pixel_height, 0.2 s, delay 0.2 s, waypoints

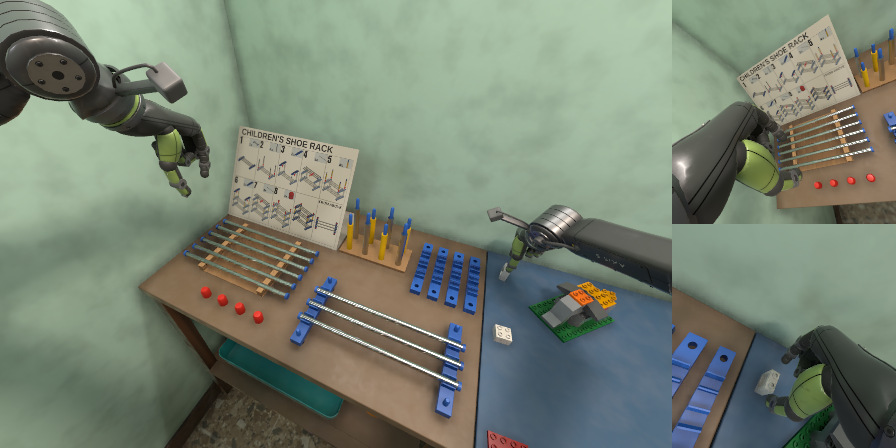R 457 531 480, 0 100 -1, 55 1 84, 29, tips 15 16 125, 15 78 125, 6 43 74, -10 40 66, -21 39 60. L -234 236 392, 0 100 0, -17 0 -99, 25, tips 15 -19 125, 15 -75 125, 6 -44 74, -10 -40 67, -21 -39 59. Base. Camera 599, 0 65 76, 100 0 0

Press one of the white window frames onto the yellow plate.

R510262059500500500501t500500500i499500500m500500500r500500500l501499500 L193178364500500500501t500501499i501500500m500500500r500500500l500500500 B500500500
